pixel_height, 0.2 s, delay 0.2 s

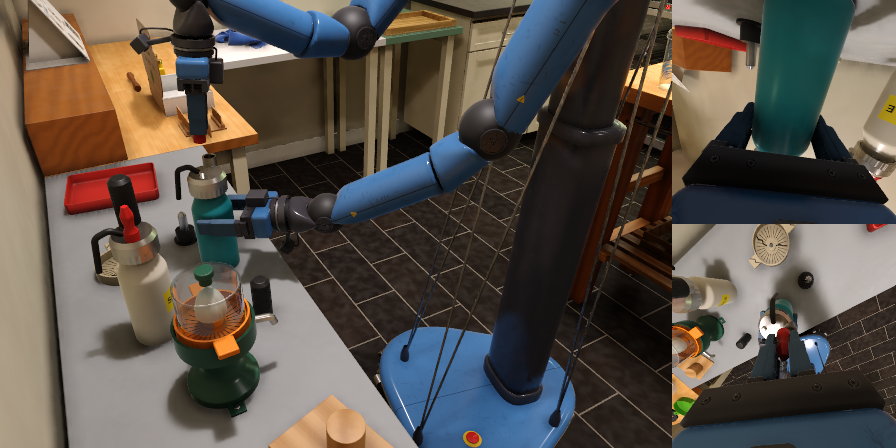R -246 353 852, -8 100 -5, -13 4 99, 18. L -242 526 829, -99 9 13, -13 0 -99, 75. Base. Camera 640, -1 55 83, 100 1 0

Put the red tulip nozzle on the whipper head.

R194140275506470491482 L211214114500500500490 B500500500
